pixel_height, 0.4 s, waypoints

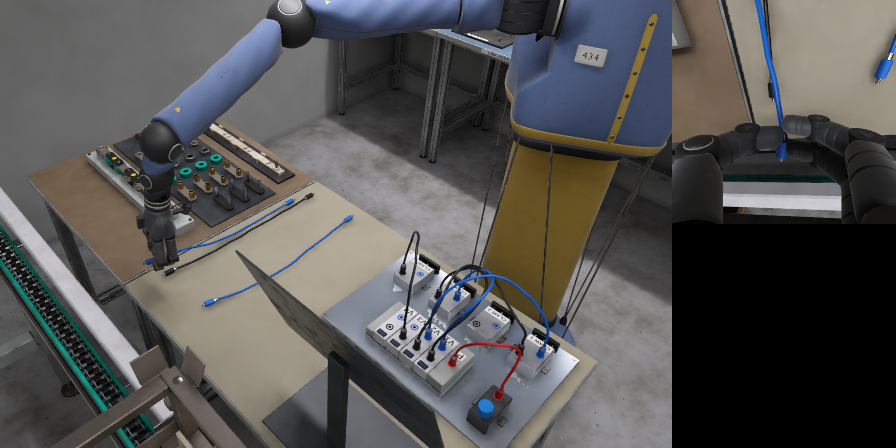R -440 995 1024, -17 99 -2, 56 8 -83, 0, tips 0 -13 159, 15 7 159, -15 14 161. Base. Camera 1087, 1 65 76, 100 -2 0

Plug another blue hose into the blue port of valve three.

R186257135496527491499t500516489i500490494m500484492 B500500500
